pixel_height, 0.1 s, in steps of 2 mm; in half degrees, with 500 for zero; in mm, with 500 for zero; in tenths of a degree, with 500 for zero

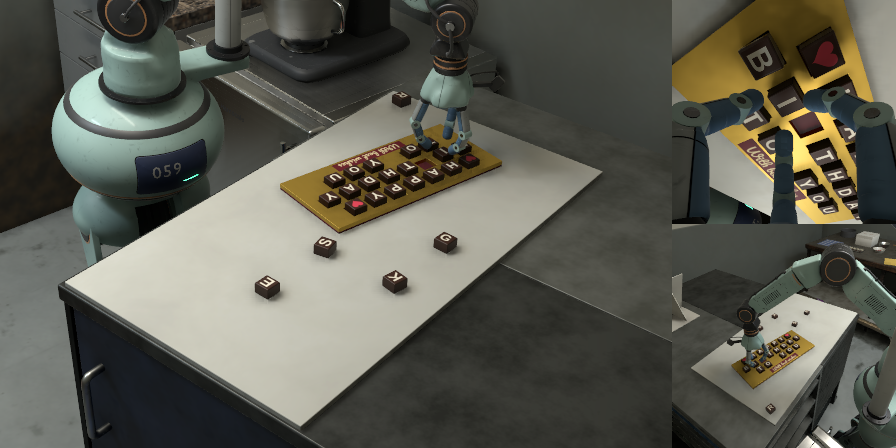R 225 986 1722, 1 100 5, -38 5 -92, 39, tips 0 -28 147, 24 14 146, -24 14 147. Base. Camera 1962, 2 56 83, 100 -3 0

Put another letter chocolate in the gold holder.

R442138489500500500511t500493500i507504500m494504500 B500500500
